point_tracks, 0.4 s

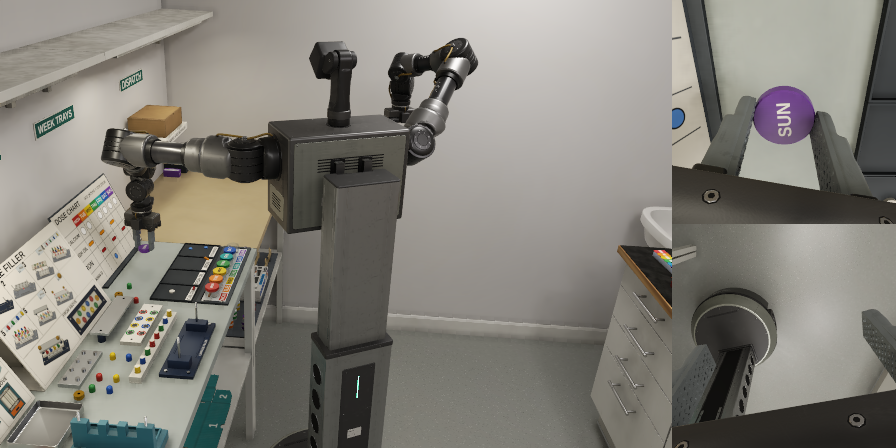R 230 -313 2306, -5 91 41, 91 -12 39, 110. L -650 73 2096, -6 91 41, 96 17 -24, 42. Base. Camera 1932, 5 -91 -41
0: (399.3, 107.6, 2.257)
1: (381.0, 140.5, 2.281)
2: (411.5, 138.0, 2.331)
10: (141.0, 212.0, 2.046)
11: (151.7, 245.9, 2.088)
12: (135.6, 242.8, 2.103)
base: (0.000, 0.000, 0.000)

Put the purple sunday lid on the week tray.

0: (399.5, 107.7, 2.258)
1: (381.2, 140.6, 2.282)
2: (411.6, 138.1, 2.332)
10: (170.7, 207.0, 2.081)
11: (179.6, 240.3, 2.123)
12: (166.1, 237.7, 2.136)
